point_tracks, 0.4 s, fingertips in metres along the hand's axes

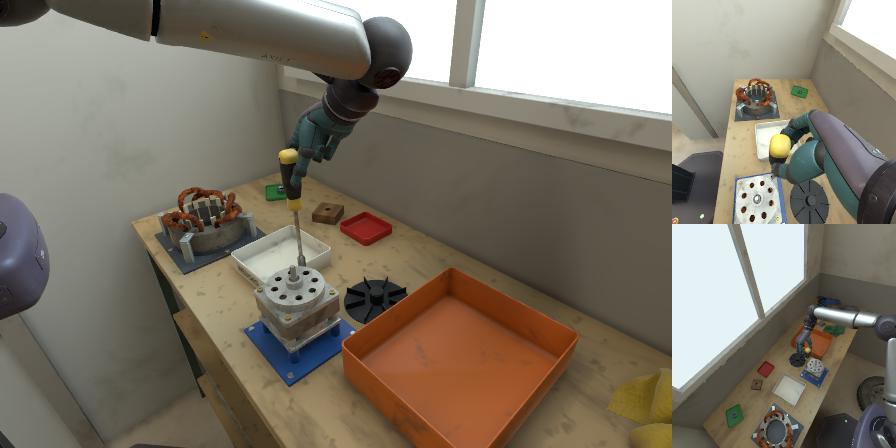R -68 -84 610, -41 83 37, -18 -47 86, 26, tips 13 24 126, 23 64 124, 4 65 125, -10 40 66, -22 39 59. Base. Camera 1360, -5 -86 -51
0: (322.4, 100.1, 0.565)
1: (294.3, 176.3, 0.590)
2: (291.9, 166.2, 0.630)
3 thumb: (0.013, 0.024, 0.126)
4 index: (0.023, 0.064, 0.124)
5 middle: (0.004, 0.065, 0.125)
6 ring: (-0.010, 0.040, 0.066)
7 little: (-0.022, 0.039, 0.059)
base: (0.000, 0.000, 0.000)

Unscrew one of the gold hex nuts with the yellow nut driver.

0: (322.5, 101.4, 0.561)
1: (292.5, 175.2, 0.596)
2: (292.6, 168.1, 0.624)
3 thumb: (0.016, 0.037, 0.123)
4 index: (0.021, 0.053, 0.121)
5 middle: (0.004, 0.064, 0.125)
7 little: (-0.021, 0.039, 0.059)
